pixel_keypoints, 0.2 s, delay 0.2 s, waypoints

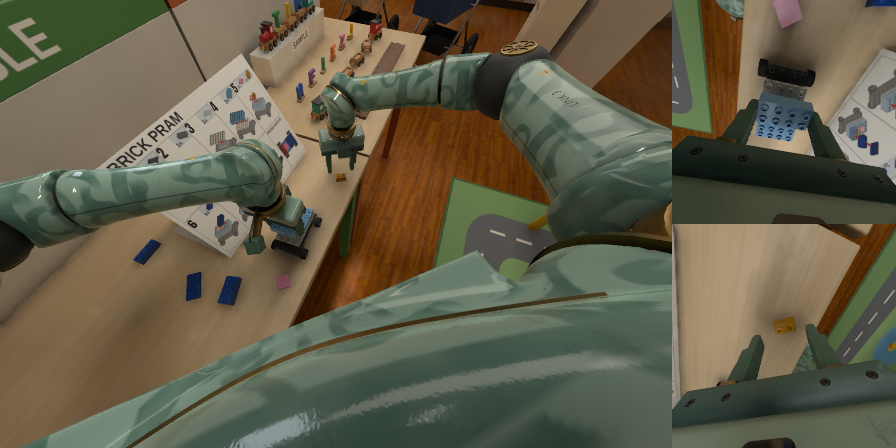R 14 -168 658, 0 48 88, 98 -16 9, 55. L -114 3 506, 3 36 93, -94 -30 15, 63. Base. Camera 554, 0 -48 -88

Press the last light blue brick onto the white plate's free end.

R504362499 L434476537437502527465515530 B500500500
